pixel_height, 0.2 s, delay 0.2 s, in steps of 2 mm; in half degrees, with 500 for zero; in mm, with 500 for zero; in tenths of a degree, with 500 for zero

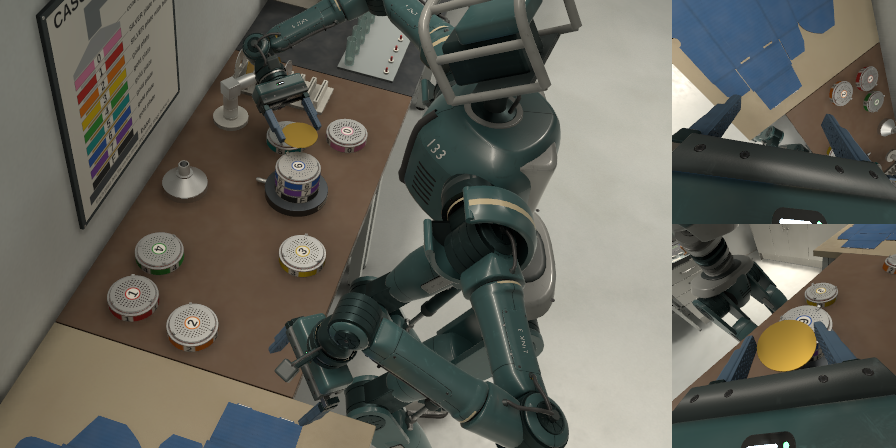R 28 1252 1382, 48 40 -79, -86 0 -52, 78. L 32 1127 679, -36 93 9, -42 -25 87, 110. Base. Camera 2141, 6 74 66, 100 -9 0

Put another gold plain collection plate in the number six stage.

R297147441498500499494 L291381507
